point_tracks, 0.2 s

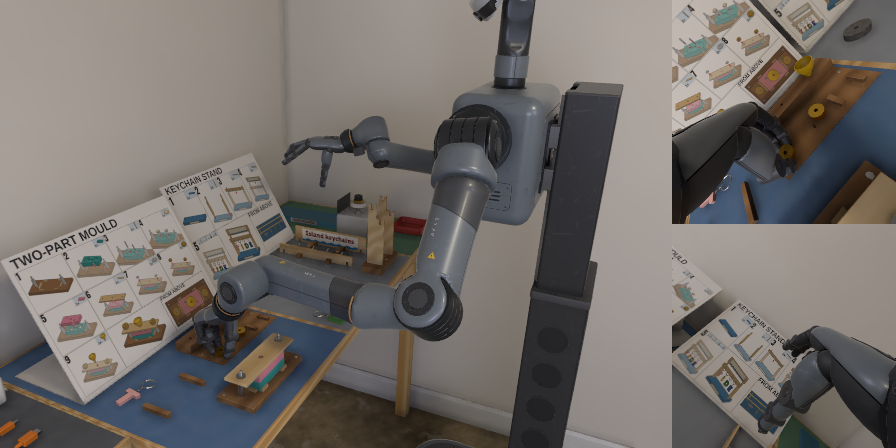R -86 -146 1509, -50 76 41, -84 -54 -1, 96, tips 17 -13 122, 29 106 123, 6 107 125, -18 107 121. L -243 264 1153, -1 93 36, 75 24 -61, 19, tips 16 -28 123, 25 -64 124, 6 -62 124, -13 -42 57. Camera 682, 1 -93 -36
0: (325.3, 134.2, 1.460)
1: (321.7, 181.6, 1.510)
2: (286.4, 158.8, 1.509)
3: (0.017, -0.013, 0.122)
4: (0.029, 0.106, 0.123)
5: (0.006, 0.107, 0.125)
6: (-0.018, 0.107, 0.121)
10: (215.9, 297.7, 1.109)
11: (225.7, 351.4, 1.141)
12: (214.3, 344.4, 1.164)
13: (0.016, -0.028, 0.123)
14: (0.025, -0.064, 0.124)
15: (0.006, -0.062, 0.124)
16: (-0.013, -0.042, 0.057)

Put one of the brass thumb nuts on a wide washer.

0: (325.2, 134.2, 1.460)
1: (321.6, 181.6, 1.510)
2: (286.4, 158.8, 1.509)
4: (0.029, 0.106, 0.124)
10: (215.7, 295.8, 1.108)
11: (223.3, 348.2, 1.144)
12: (216.2, 343.9, 1.158)
13: (0.018, -0.036, 0.121)
14: (0.025, -0.060, 0.123)
15: (0.006, -0.058, 0.123)
